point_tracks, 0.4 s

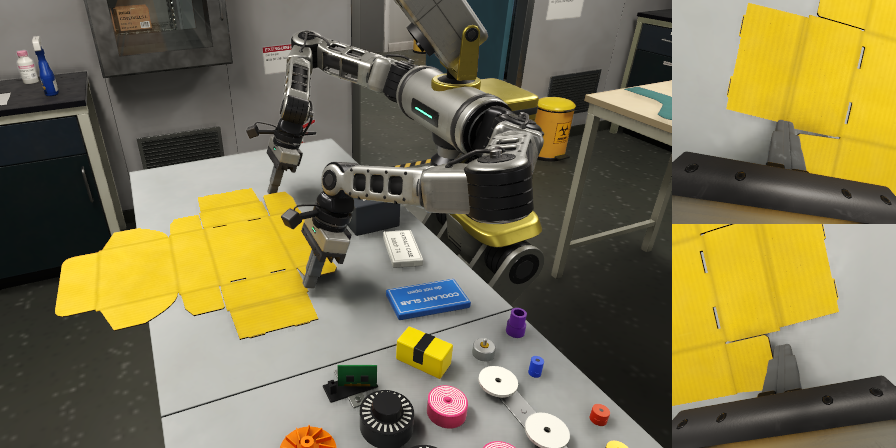R -159 -87 1320, -30 87 38, -34 -47 81, 0. L -49 107 989, -30 88 38, -34 -47 81, 0. Base. Camera 623, -2 -86 -51
0: (284.4, 144.1, 1.275)
1: (272.8, 190.2, 1.312)
2: (270.9, 186.9, 1.329)
10: (327.6, 223.8, 0.943)
11: (307.4, 276.6, 0.997)
12: (310.6, 282.6, 0.981)
base: (0.000, 0.000, 0.000)

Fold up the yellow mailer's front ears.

0: (285.1, 143.6, 1.263)
1: (273.3, 190.2, 1.301)
2: (271.4, 186.8, 1.317)
10: (316.7, 234.7, 0.947)
11: (297.2, 286.7, 1.001)
12: (300.2, 292.8, 0.984)
